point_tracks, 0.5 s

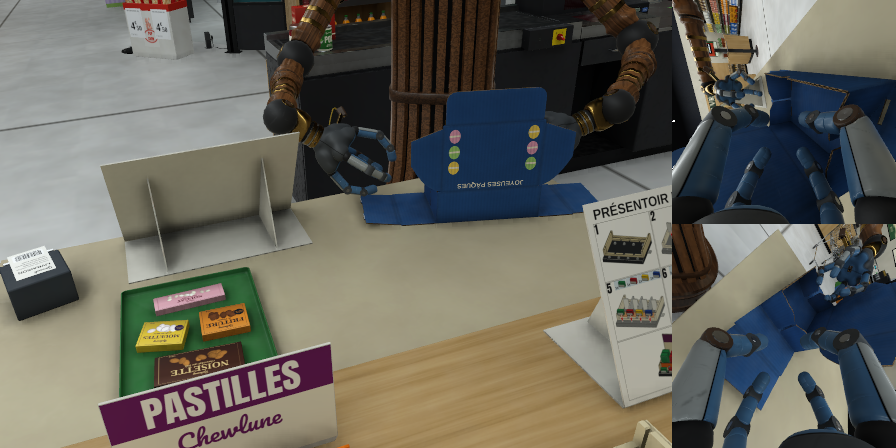R 110 -129 1500, 85 43 29, 15 32 -93, 69, tips 0 -44 179, 45 0 179, 0 44 179, -45 0 179. L 431 -160 1508, -88 44 17, 29 22 93, 64, tips 0 42 179, 42 0 179, 0 -42 179, -42 0 179. Base. Camera 735, -5 -87 -49
0: (338.1, 148.4, 1.465)
1: (375.4, 166.8, 1.541)
2: (383.3, 175.6, 1.458)
3: (0.000, -0.044, 0.179)
4: (0.045, 0.000, 0.179)
5: (0.000, 0.044, 0.179)
6: (-0.045, 0.000, 0.179)
10: (552.7, 136.5, 1.488)
11: (507.7, 164.0, 1.547)
12: (507.0, 153.2, 1.469)
13: (0.000, 0.042, 0.179)
14: (0.042, 0.000, 0.179)
15: (0.000, -0.042, 0.179)
16: (-0.042, 0.000, 0.179)
base: (0.000, 0.000, 0.000)

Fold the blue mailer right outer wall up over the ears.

0: (332.2, 152.0, 1.473)
1: (366.9, 175.3, 1.545)
2: (370.5, 185.4, 1.484)
3: (0.000, -0.032, 0.179)
4: (0.032, 0.000, 0.179)
5: (0.000, 0.037, 0.179)
6: (-0.033, 0.000, 0.179)
10: (552.2, 142.6, 1.495)
11: (506.2, 168.0, 1.556)
12: (506.3, 157.6, 1.473)
13: (0.000, 0.045, 0.179)
16: (-0.057, 0.013, 0.181)
